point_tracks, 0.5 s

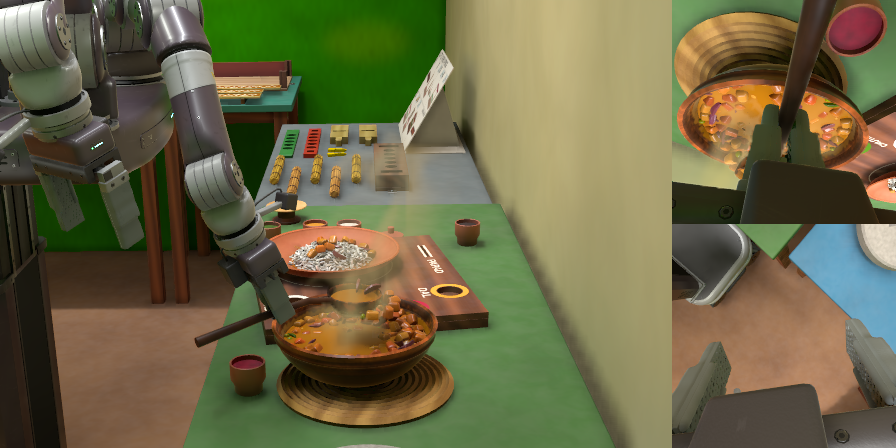R -265 1 1108, 19 85 50, 78 18 -60, 94. L -80 123 1414, 37 80 48, -52 -25 82, 10. Base. Camera 685, -2 -95 -30
0: (63.5, 128.0, 1.048)
1: (66.8, 214.9, 1.142)
2: (131.6, 233.4, 1.074)
10: (244.9, 242.5, 1.356)
11: (274.3, 305.4, 1.426)
12: (284.4, 312.3, 1.401)
base: (0.000, 0.000, 0.000)

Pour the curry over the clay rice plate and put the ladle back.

0: (63.3, 127.8, 1.049)
1: (66.6, 214.7, 1.143)
2: (131.4, 233.2, 1.074)
10: (232.7, 231.1, 1.404)
11: (270.6, 295.5, 1.458)
12: (272.9, 300.5, 1.439)
